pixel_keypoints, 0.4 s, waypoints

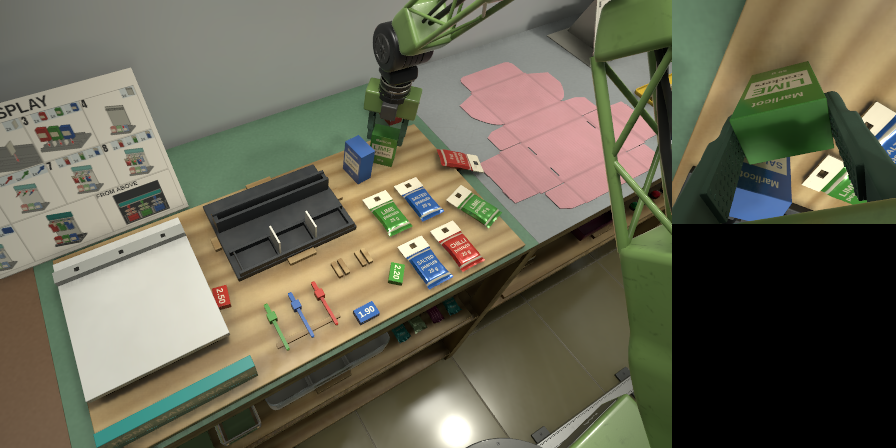R 113 -197 1025, -5 57 82, 96 25 -12, 60. Base. Camera 806, 5 -57 -82

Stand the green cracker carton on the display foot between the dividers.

R557306493533363493564374494 B500500500
